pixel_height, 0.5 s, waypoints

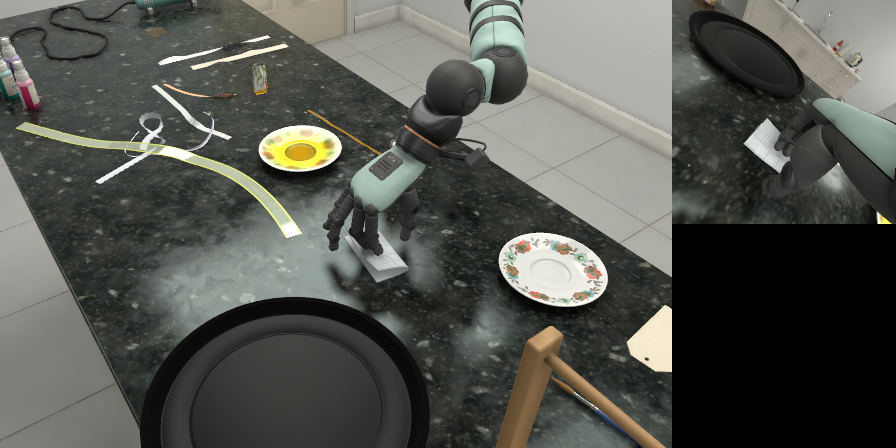R 59 602 670, -4 100 -2, -84 -4 -54, 36, tips 15 3 124, 21 54 125, 5 54 125, -16 106 122, -40 102 103. Base. Camera 624, -1 65 76, 100 1 0

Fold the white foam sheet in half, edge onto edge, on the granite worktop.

R396210068500500501501t500500500i500500500m500500500r500500500 B500500500
